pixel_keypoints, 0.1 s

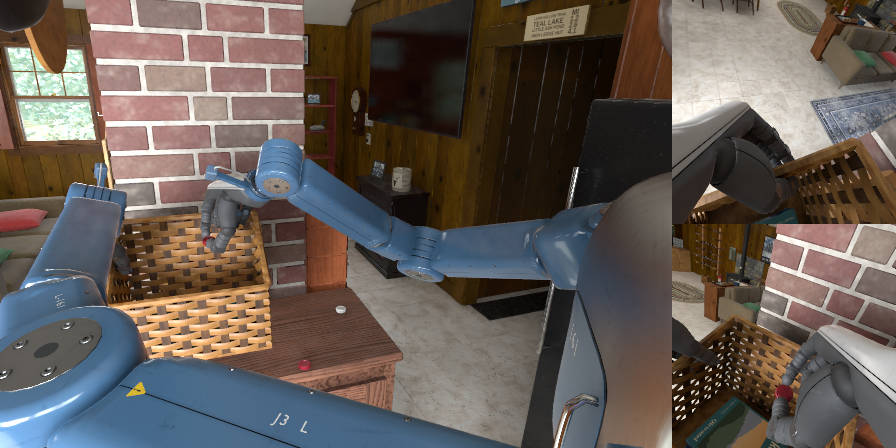R -279 41 905, -42 85 32, -46 -50 73, 11, tips 24 43 155, 25 86 157, 9 64 92, -14 60 82, -31 59 74. L -475 104 892, 13 39 91, 92 -38 3, 11, tips 21 -47 176, 30 -77 177, 5 -82 178, -18 -82 172, -40 -79 155. Camera 617, 2 -95 -32

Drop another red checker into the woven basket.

R393450499377528497372515502t500499500i500501500m500500501r500500500l501500500 L239544498283567498275573499t507475493i499512495m501515492r501509496l500502499
